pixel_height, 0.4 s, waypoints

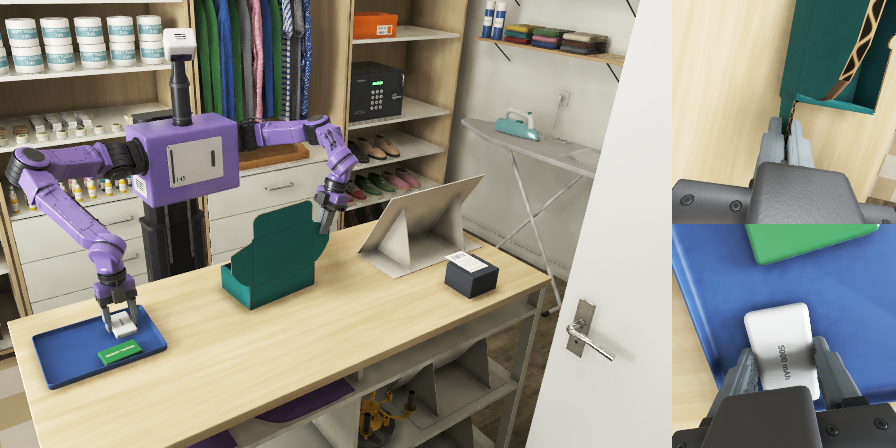R -539 902 1218, 7 99 -10, -81 0 -58, 55. L -13 737 1485, -25 95 -17, -66 -4 75, 7. Base. Camera 923, 2 44 90, 100 -4 0

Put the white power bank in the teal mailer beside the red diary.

R119311054500500500486 L321228186500500500498 B500500500
